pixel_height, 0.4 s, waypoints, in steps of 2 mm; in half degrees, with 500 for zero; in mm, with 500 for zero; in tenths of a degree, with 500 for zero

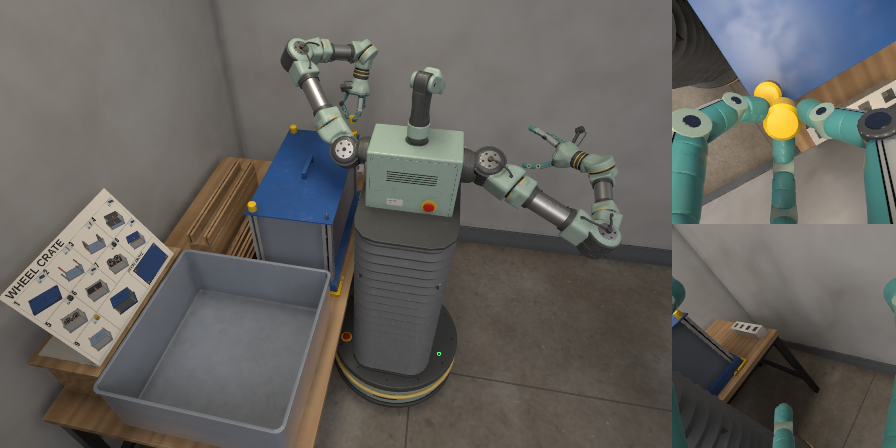R 691 849 1315, -53 13 84, 48 86 17, 142, tips 0 -82 146, 71 41 146, -71 41 146. L 43 835 1514, -20 95 -24, -96 -14 24, 21, tips 0 19 145, 18 -10 145, -15 -9 145. Base. Camera 1892, -2 68 73, 100 3 0

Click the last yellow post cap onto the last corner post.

R536143522500500500500t500499501i500500500m500500500 L352116528500500500485t501478488i471518479m525515482 B403496503
